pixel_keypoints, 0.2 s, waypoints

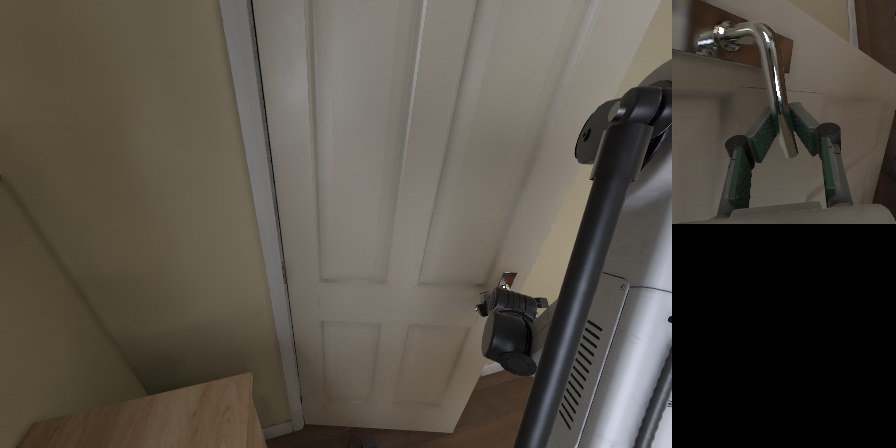R 480 258 760, 35 29 89, 25 89 -38, 10. Base. Head -14 28. Camera 1569, 0 -88 -47

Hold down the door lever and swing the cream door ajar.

R667625449651621457653631462 B500500500
